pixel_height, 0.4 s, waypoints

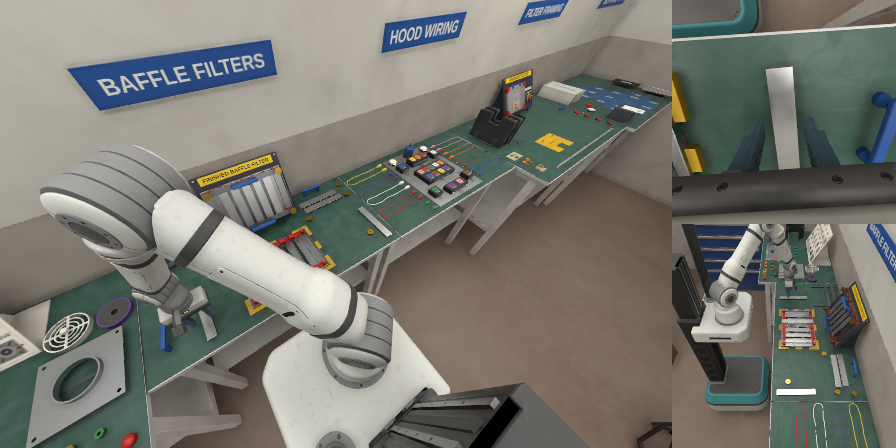R -416 718 221, 1 100 -1, -82 0 -58, 41. Base. Camera 769, 0 77 64, 100 0 0

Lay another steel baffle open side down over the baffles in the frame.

R206319015
